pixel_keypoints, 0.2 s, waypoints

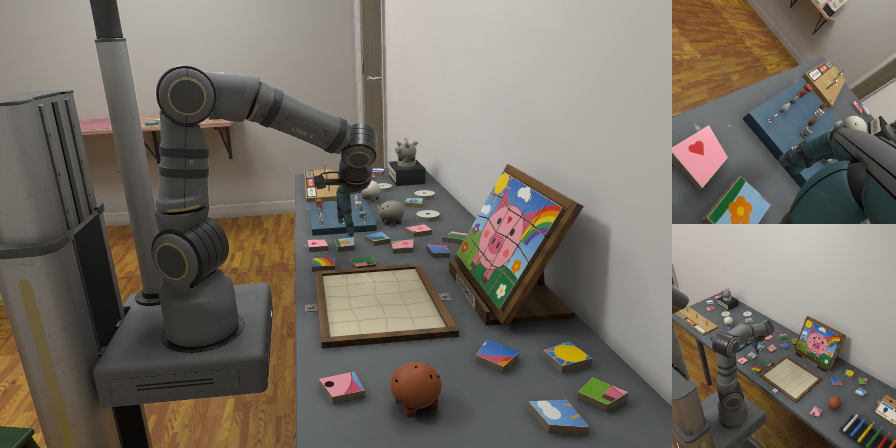R 23 1 1102, 5 94 34, -15 -32 93, 78, tips 13 -7 104, 20 83 106, 5 86 105. Base. Camera 420, -5 -94 -33

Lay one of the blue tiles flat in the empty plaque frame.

R506421498513515501505493496t500500500i500501500 B500500500
